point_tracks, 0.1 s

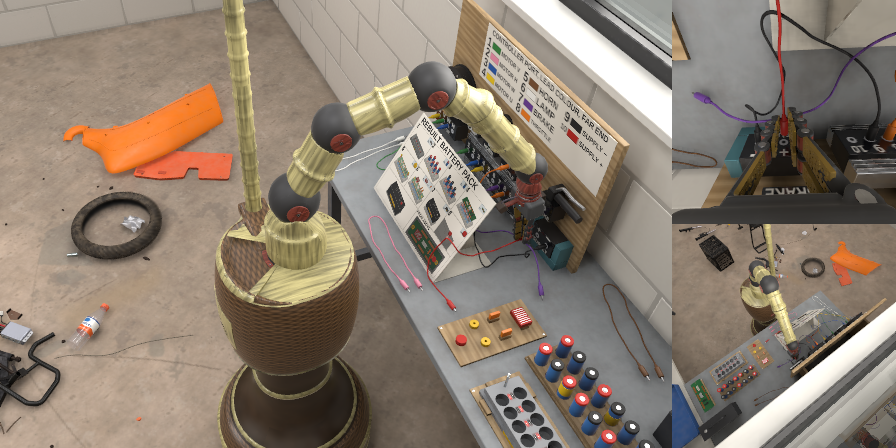R 542 33 1927, 14 64 76, -37 -68 64, 12. Base. Camera 1483, 1 -69 -72
0: (525.7, 207.1, 1.837)
1: (525.7, 238.2, 1.917)
2: (519.6, 230.5, 1.938)
base: (0.000, 0.000, 0.000)

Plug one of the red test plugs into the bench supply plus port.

0: (525.6, 207.2, 1.836)
1: (525.2, 237.6, 1.918)
2: (520.2, 231.3, 1.935)
